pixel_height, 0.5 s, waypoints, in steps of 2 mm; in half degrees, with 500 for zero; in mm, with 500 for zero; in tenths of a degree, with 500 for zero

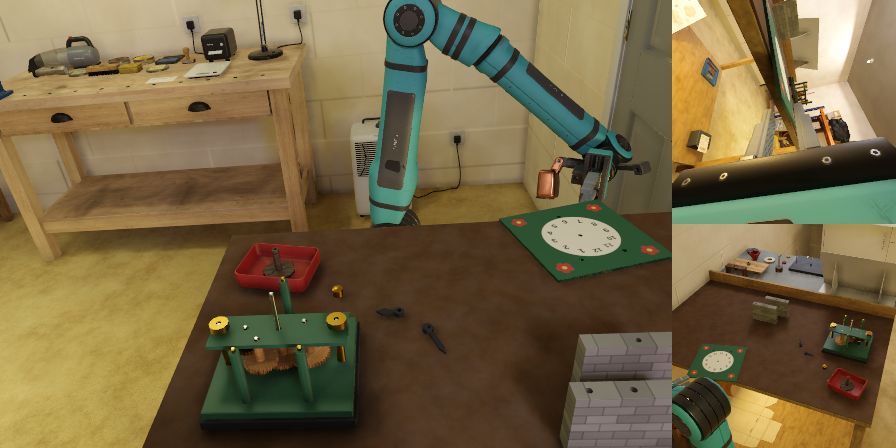R 453 551 950, -55 0 -84, 0 -100 0, 24. Base. Camera 1453, -5 51 86, 99 10 0

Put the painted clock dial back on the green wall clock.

R579206451500501500500 B500500500
